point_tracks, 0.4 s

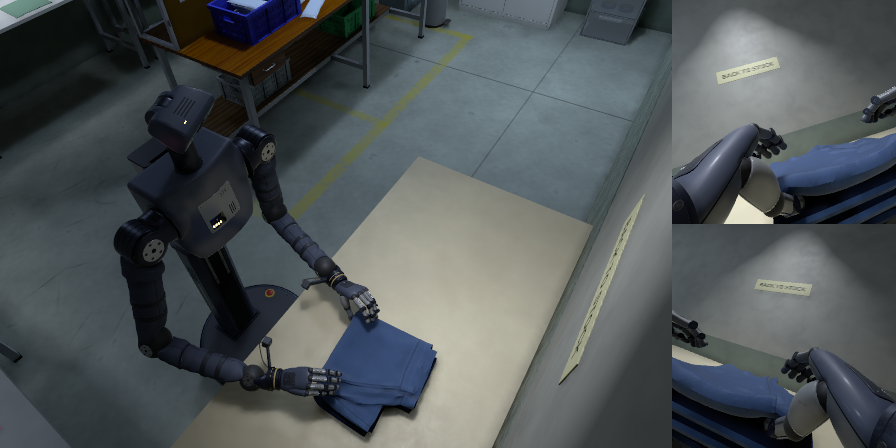R -17 436 1267, 87 22 44, 49 -29 -82, 67, tips 15 6 124, 21 87 125, 4 88 125, -13 88 122, -27 89 109. L 79 299 1372, 39 92 -10, -49 29 82, 68, tips 15 -4 124, 21 -88 125, 4 -87 125, -13 -88 122, -27 -89 109. Base. Camera 2147, -7 -63 -77
0: (290.6, 372.7, 1.214)
1: (322.0, 375.8, 1.302)
2: (336.4, 375.5, 1.231)
3: (0.015, 0.006, 0.124)
4: (0.021, 0.087, 0.125)
5: (0.004, 0.088, 0.125)
6: (-0.013, 0.088, 0.122)
7: (-0.027, 0.089, 0.109)
10: (345.3, 283.6, 1.384)
11: (353.0, 321.2, 1.409)
12: (368.3, 318.0, 1.336)
13: (0.015, -0.004, 0.124)
14: (0.021, -0.088, 0.125)
15: (0.004, -0.087, 0.125)
16: (-0.013, -0.088, 0.122)
17: (-0.027, -0.089, 0.109)
base: (0.000, 0.000, 0.000)

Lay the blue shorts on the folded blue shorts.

0: (282.8, 374.3, 1.211)
1: (314.7, 377.2, 1.301)
2: (329.4, 376.9, 1.226)
3: (0.015, 0.003, 0.124)
4: (0.021, 0.090, 0.125)
5: (0.004, 0.090, 0.125)
6: (-0.013, 0.091, 0.122)
7: (-0.028, 0.093, 0.108)
10: (342.6, 277.9, 1.394)
11: (350.1, 315.4, 1.420)
12: (365.7, 311.7, 1.345)
13: (0.015, -0.003, 0.124)
14: (0.021, -0.091, 0.125)
15: (0.004, -0.091, 0.125)
16: (-0.013, -0.091, 0.122)
17: (-0.028, -0.093, 0.108)
